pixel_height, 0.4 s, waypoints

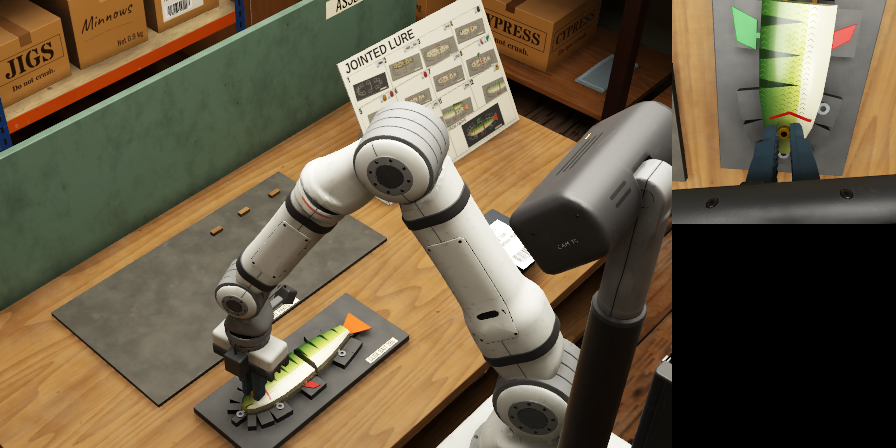R -127 1253 1040, 1 100 0, 83 -1 -55, 10. Base. Camera 1312, 0 66 75, 100 0 0

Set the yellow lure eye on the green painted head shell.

R253388058500500500507 B500500500
